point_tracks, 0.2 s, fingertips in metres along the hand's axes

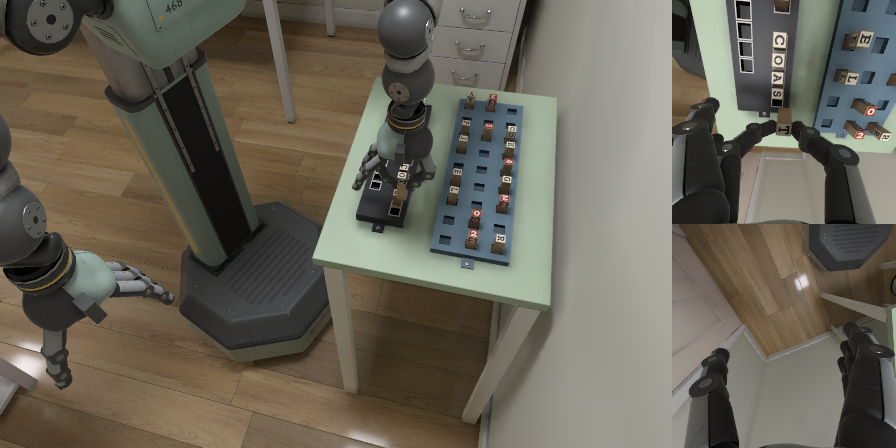R -286 134 634, 7 58 81, 59 -68 44, 126, tips 0 -75 145, 23 74 147, 0 74 147, -23 74 147. L 122 -77 918, 7 59 81, 96 18 -21, 13, tips 0 16 145, 23 -79 145, 0 -14 146, -23 -81 144. Base. Camera 803, -7 -59 -81
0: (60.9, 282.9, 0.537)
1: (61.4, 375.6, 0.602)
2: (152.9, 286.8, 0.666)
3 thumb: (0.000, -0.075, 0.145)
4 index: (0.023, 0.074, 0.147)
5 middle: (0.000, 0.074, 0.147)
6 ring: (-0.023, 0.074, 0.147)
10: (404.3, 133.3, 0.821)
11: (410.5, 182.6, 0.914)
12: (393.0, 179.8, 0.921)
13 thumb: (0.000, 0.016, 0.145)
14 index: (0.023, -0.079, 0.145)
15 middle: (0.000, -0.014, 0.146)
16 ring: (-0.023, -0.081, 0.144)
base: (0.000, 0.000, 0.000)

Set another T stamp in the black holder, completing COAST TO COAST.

0: (61.1, 282.9, 0.537)
1: (61.5, 375.7, 0.602)
2: (153.0, 286.9, 0.666)
10: (397.5, 135.2, 0.828)
11: (400.8, 183.4, 0.922)
12: (390.1, 181.6, 0.927)
13 thumb: (0.000, 0.008, 0.142)
14 index: (0.023, -0.078, 0.145)
15 middle: (0.000, -0.003, 0.142)
16 ring: (-0.023, -0.077, 0.145)
